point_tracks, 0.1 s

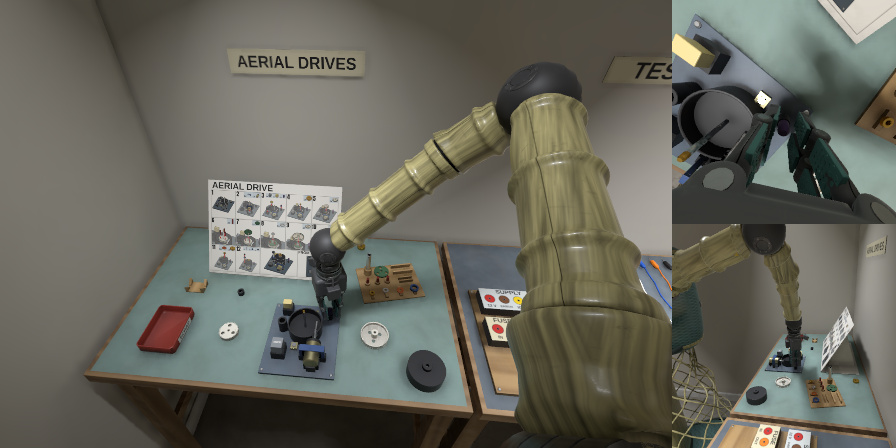R -17 232 912, 1 78 63, 96 -19 23, 23. Base. Head -28 39. Camera 1632, 0 -77 -64
0: (328.0, 277.7, 0.837)
1: (321.4, 308.8, 0.907)
2: (336.2, 305.0, 0.917)
base: (0.000, 0.000, 0.000)
head: (-0.480, 0.688)

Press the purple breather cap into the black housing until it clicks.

0: (327.9, 277.6, 0.837)
1: (321.4, 308.8, 0.907)
2: (336.2, 305.0, 0.917)
